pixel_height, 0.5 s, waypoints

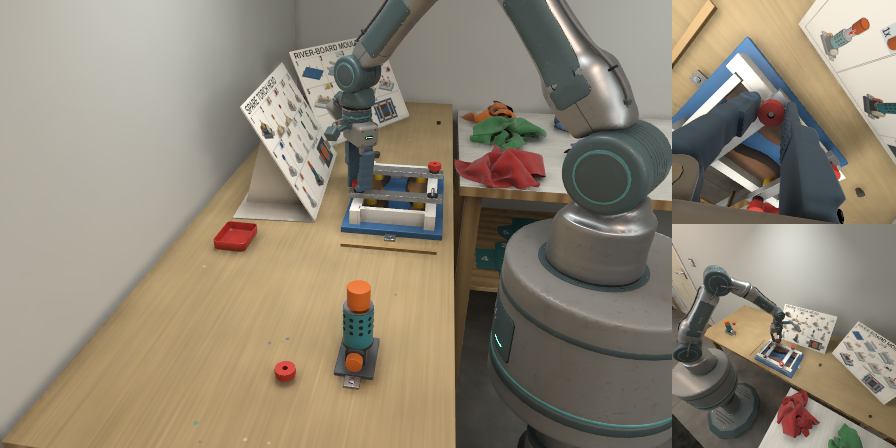R 43 520 1159, 0 100 0, -41 0 91, 30. Base. Camera 598, 0 48 88, 100 0 0

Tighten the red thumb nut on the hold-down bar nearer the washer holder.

R361180079500611499515 B500500500
